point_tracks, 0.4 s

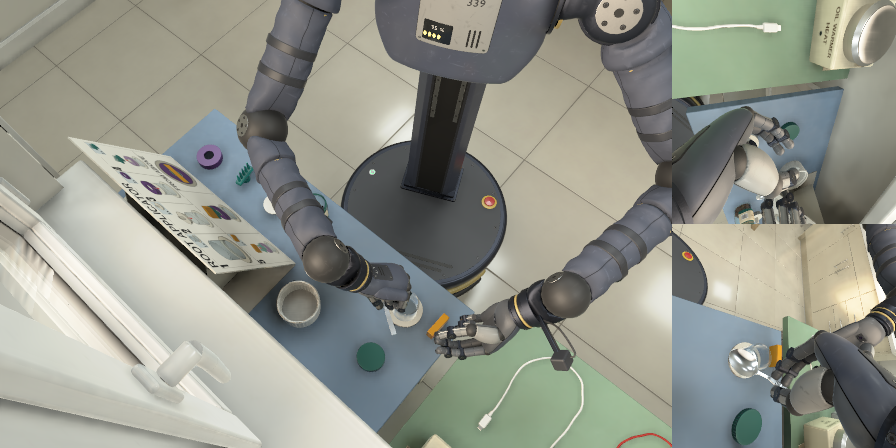R 93 146 1047, 7 65 75, 96 -25 13, 4, tips 15 35 125, 24 55 125, 6 54 125, -10 41 61, -21 40 56. L 188 205 983, -99 9 13, -16 -60 -78, 24, tips 15 -27 125, 24 -66 125, 6 -66 125, -10 -40 66, -22 -39 60. Base. Camera 1144, -5 -41 -91
0: (384.9, 262.5, 0.957)
1: (378.7, 302.8, 1.045)
2: (391.1, 299.3, 1.049)
3: (0.015, 0.035, 0.125)
4: (0.024, 0.055, 0.125)
5: (0.006, 0.054, 0.125)
6: (-0.010, 0.041, 0.061)
7: (-0.021, 0.040, 0.056)
10: (512.3, 335.1, 0.968)
11: (441.9, 334.2, 0.966)
12: (442.2, 345.2, 1.000)
13: (0.015, -0.027, 0.125)
14: (0.024, -0.066, 0.125)
15: (0.006, -0.066, 0.125)
16: (-0.010, -0.040, 0.066)
17: (-0.022, -0.039, 0.060)
base: (0.000, 0.000, 0.000)

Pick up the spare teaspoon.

0: (403.3, 274.7, 0.933)
1: (396.5, 319.3, 1.015)
2: (407.5, 318.8, 1.014)
3: (0.016, 0.041, 0.123)
4: (0.024, 0.052, 0.125)
5: (0.006, 0.052, 0.124)
6: (-0.010, 0.041, 0.062)
10: (512.4, 335.0, 0.968)
11: (442.1, 334.1, 0.966)
12: (442.3, 345.1, 1.000)
13: (0.015, -0.027, 0.124)
14: (0.023, -0.067, 0.126)
16: (-0.010, -0.040, 0.065)
17: (-0.021, -0.039, 0.059)
base: (0.000, 0.000, 0.001)
